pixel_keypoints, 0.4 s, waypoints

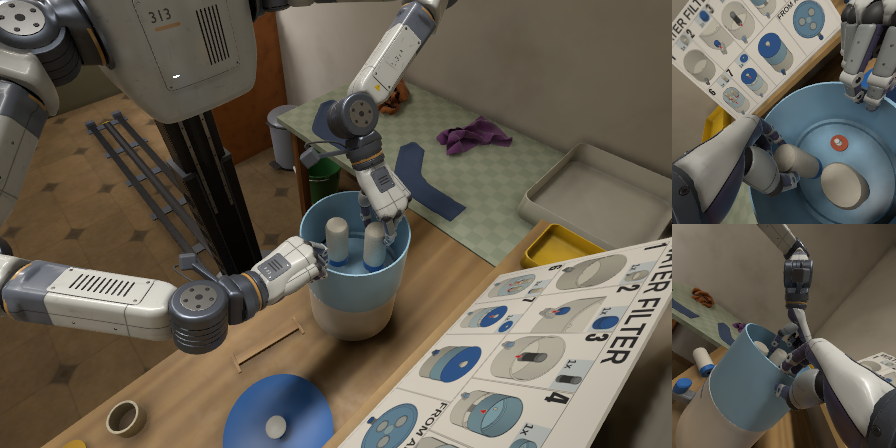R -38 74 618, 43 24 87, 59 -80 -7, 0, tips 14 38 124, 24 54 125, 5 53 125, -10 43 56, -22 42 51. L 80 16 681, 2 65 76, -58 -61 54, 25, tips 15 -19 124, 15 -73 125, 7 -43 64, -10 -41 57, -21 -41 52. Base. Camera 781, -2 -66 -75

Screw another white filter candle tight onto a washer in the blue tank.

R438545500475566500480556500t501517493i498491497m500492496r500499500l501500500 L545443502539502498540520504t501482497i502517496m500498499r500500500l500499499 B500500500
